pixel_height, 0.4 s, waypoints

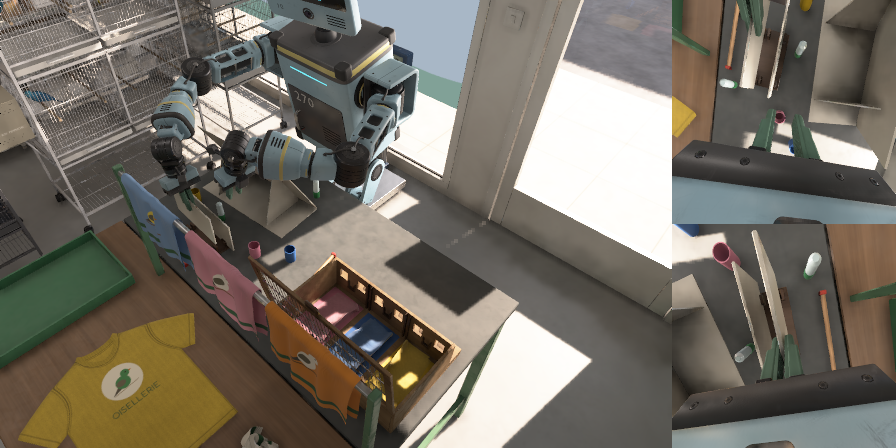R -467 1080 1131, 18 97 -18, -72 0 -69, 4. L -304 977 1083, -20 96 21, 72 -1 70, 24. Base. Camera 1242, 0 72 70, 100 0 0

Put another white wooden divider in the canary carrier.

R172180215500500500496 L213192226500500500500 B500500500
